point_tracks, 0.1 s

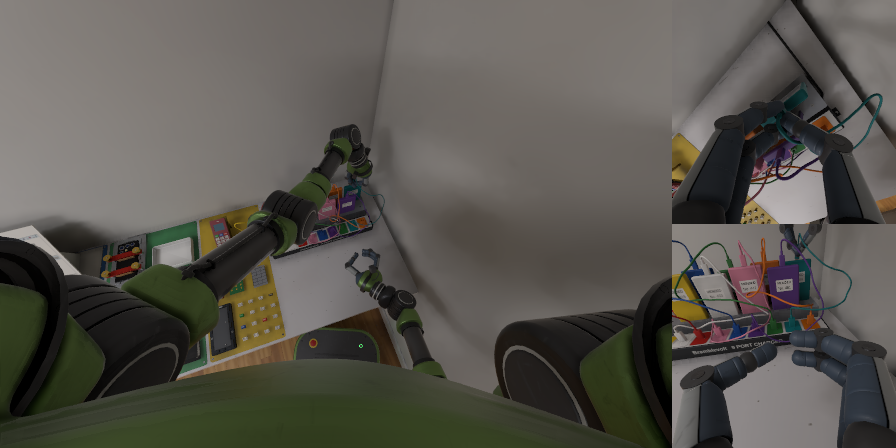R 87 102 904, -23 -76 61, 97 -21 11, 13, tips 0 -15 129, 12 14 131, -12 15 131. L 72 -161 958, -8 29 95, 87 48 -7, 0, tips 0 3 143, 12 -8 147, -12 7 142. Base. Head 3 62. Camera 953, 0 -47 -88
0: (368.8, 280.4, 0.831)
1: (354.3, 251.9, 0.903)
2: (362.9, 249.9, 0.906)
3: (0.000, -0.015, 0.129)
4: (0.012, 0.014, 0.131)
5: (-0.012, 0.015, 0.131)
10: (359.0, 165.9, 0.844)
11: (355.8, 182.9, 0.957)
12: (351.3, 180.4, 0.959)
13: (0.000, 0.003, 0.143)
14: (0.012, -0.008, 0.147)
15: (-0.012, 0.007, 0.142)
base: (0.000, 0.000, 0.000)
head: (0.049, 1.080)

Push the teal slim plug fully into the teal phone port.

0: (368.8, 280.5, 0.831)
1: (354.2, 251.9, 0.902)
2: (362.9, 250.0, 0.906)
3: (0.000, -0.016, 0.129)
10: (356.3, 168.1, 0.841)
11: (355.5, 183.4, 0.957)
12: (350.9, 181.1, 0.959)
13: (0.000, -0.028, 0.119)
14: (0.012, 0.025, 0.127)
15: (-0.012, 0.025, 0.129)
head: (0.048, 1.079)
